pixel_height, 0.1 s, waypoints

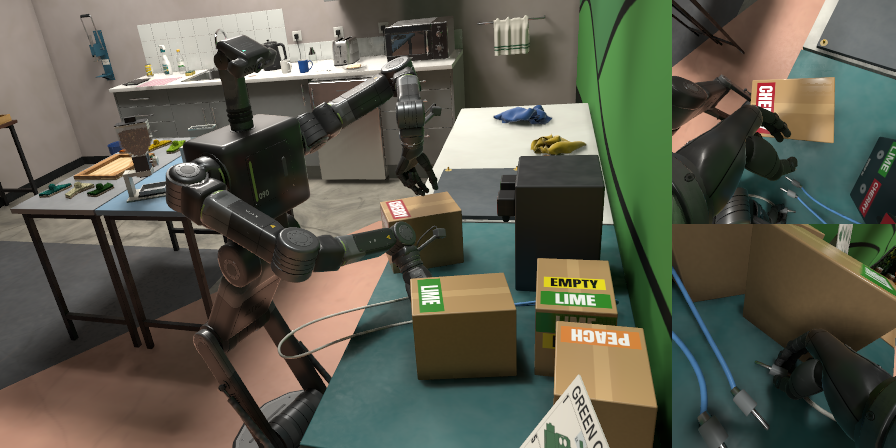R 155 837 1205, 27 96 -2, 17 -6 -98, 11, tips 15 33 124, 24 59 125, 6 60 125, -10 40 62, -21 39 56. L 177 604 1486, 42 86 -29, 53 -49 -69, 32, tips 15 -23 125, 24 -70 125, 6 -70 125, -10 -40 66, -21 -39 60. Base. Camera 857, -5 42 91, 99 13 0

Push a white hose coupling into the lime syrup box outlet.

R441297070500500499489t502524490i498488495m499489495r500500497l500500498 L427187253500500501499t500500500i500500500m500500500r500500500l501500499 B500500500
